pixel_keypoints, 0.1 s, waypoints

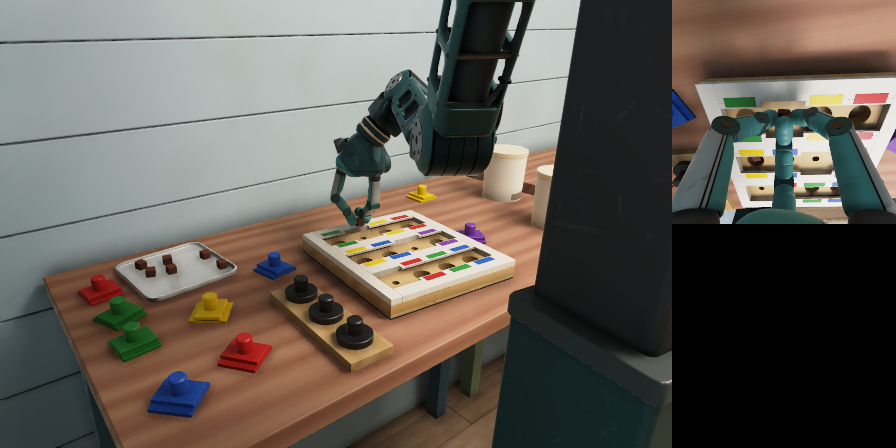R 48 -11 963, -2 92 39, 100 3 -2, 11, tips 0 -16 152, 14 8 153, 9 -5 135. Base. Camera 411, 0 -93 -37

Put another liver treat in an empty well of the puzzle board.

R549398510541490507551489508t500505498i492496496m500500500 B500500500
